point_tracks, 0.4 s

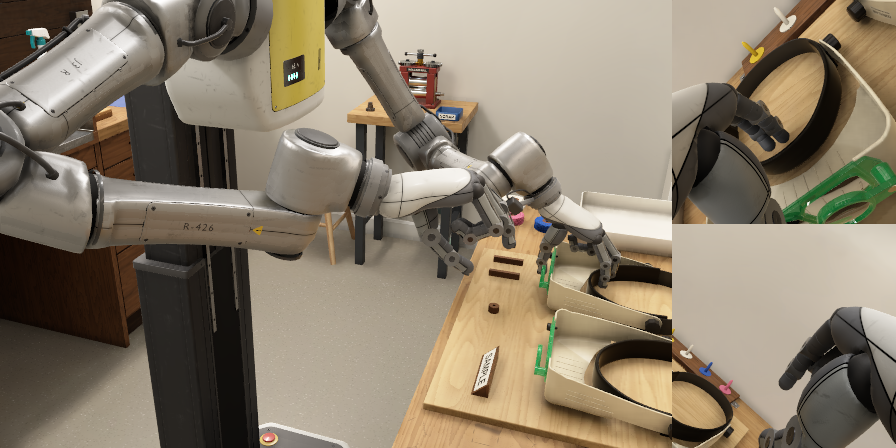R 175 31 782, 57 75 32, 82 -52 -24, 24, tips 14 23 134, 16 79 136, 6 47 79, -11 44 71. L 420 88 1183, 7 87 50, -94 -12 33, 87, tips 10 0 134, 25 -102 135, 7 -104 136, -11 -44 71. Base. Camera 1466, 0 -91 -40
0: (430.1, 169.4, 0.743)
1: (467.6, 258.7, 0.787)
2: (500.3, 239.6, 0.777)
3: (0.014, 0.023, 0.134)
4: (0.016, 0.079, 0.136)
5: (0.006, 0.047, 0.079)
6: (-0.011, 0.044, 0.071)
10: (579.2, 213.9, 1.123)
11: (540.1, 268.6, 1.201)
12: (603.7, 277.2, 1.165)
13: (0.010, 0.000, 0.134)
14: (0.025, -0.102, 0.135)
15: (0.007, -0.104, 0.136)
16: (-0.011, -0.044, 0.071)
base: (0.000, 0.000, 0.000)

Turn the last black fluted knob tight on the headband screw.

0: (430.1, 169.4, 0.743)
1: (467.6, 258.7, 0.787)
2: (500.4, 239.6, 0.777)
4: (0.016, 0.078, 0.136)
5: (0.007, 0.047, 0.079)
10: (578.8, 186.9, 1.112)
11: (540.3, 244.3, 1.188)
12: (603.7, 252.0, 1.152)
13: (0.011, 0.001, 0.134)
15: (0.007, -0.103, 0.136)
16: (-0.011, -0.044, 0.070)
